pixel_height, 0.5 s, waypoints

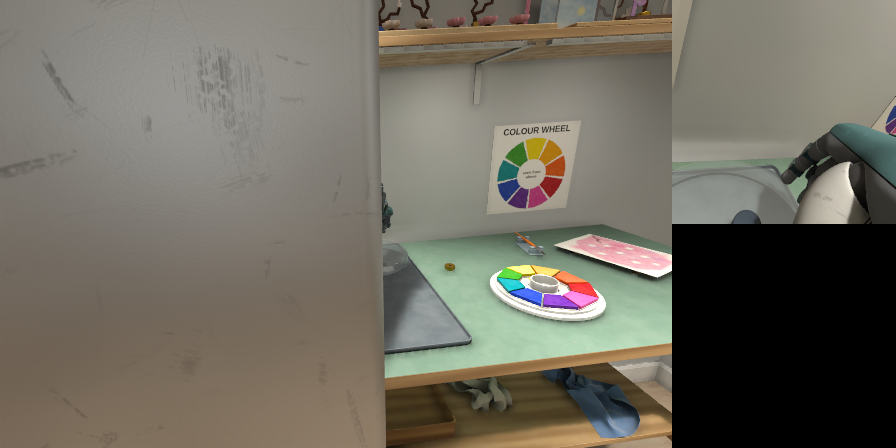R 99 314 839, -11 94 32, 65 -17 74, 42, tips 15 8 125, 15 86 125, 7 43 74. Base. Camera 406, -2 31 95, 100 6 0

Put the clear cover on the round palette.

R371235087500497500501t500499500i500500500m500500500 B500500500
